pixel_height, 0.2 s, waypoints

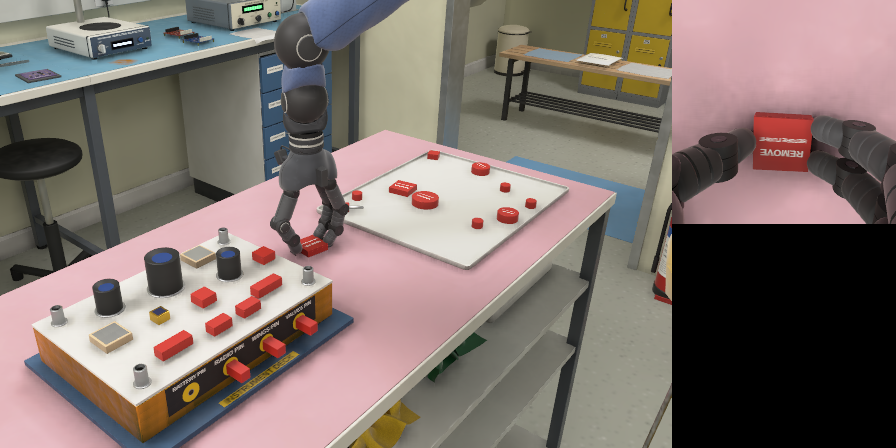R -47 594 1083, 2 100 1, 78 -2 63, 41, tips 0 -34 176, 15 30 178, -15 30 178. Base. Camera 616, 0 46 89, 100 0 0

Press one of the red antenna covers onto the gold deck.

R309235027500500500485t500510498i500494499m500494499 B500500500
